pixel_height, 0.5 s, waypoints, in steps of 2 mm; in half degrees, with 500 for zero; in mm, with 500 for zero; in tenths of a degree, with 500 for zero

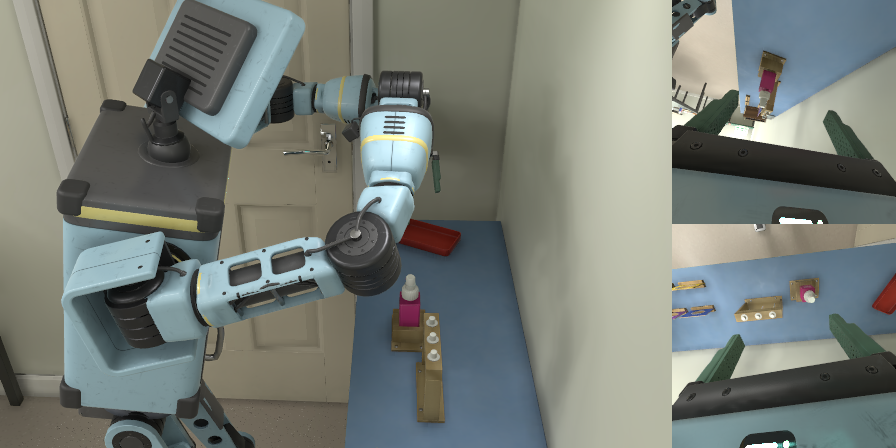R 93 689 1119, 0 100 0, -5 0 100, 110. L 147 860 1442, 6 71 -70, 100 0 9, 110. Base. Camera 1931, -2 55 83, 100 3 0

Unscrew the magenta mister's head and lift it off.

R401204611500535500454 L410188536
